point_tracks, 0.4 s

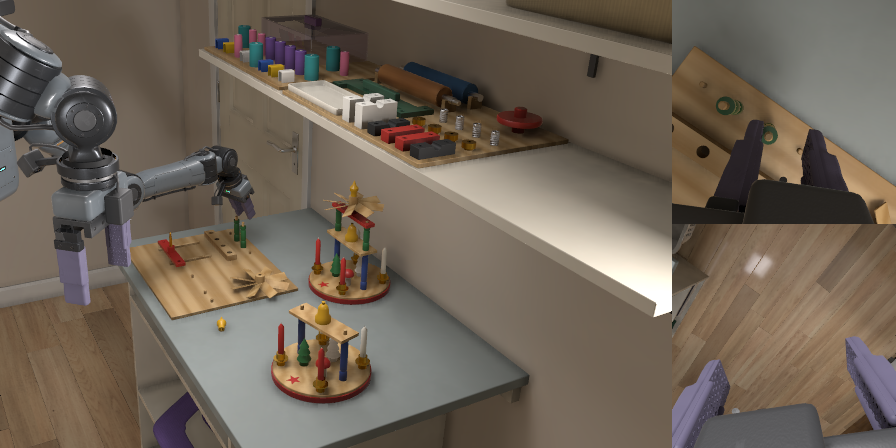R -294 62 962, -4 91 41, -23 39 -89, 94. L -269 -36 2293, 22 69 69, 81 26 -52, 33. Base. Camera 1043, 4 -91 -41
0: (89.2, 182.9, 0.913)
1: (119.8, 253.5, 1.013)
2: (74.0, 294.8, 0.911)
10: (231.4, 181.5, 2.210)
11: (251.0, 213.1, 2.279)
12: (237.5, 208.6, 2.307)
base: (0.000, 0.000, 0.000)

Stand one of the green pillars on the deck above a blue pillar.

0: (89.1, 182.8, 0.913)
1: (119.6, 253.5, 1.013)
2: (73.8, 294.7, 0.911)
10: (230.3, 182.3, 2.224)
11: (249.7, 213.6, 2.294)
12: (236.2, 209.1, 2.321)
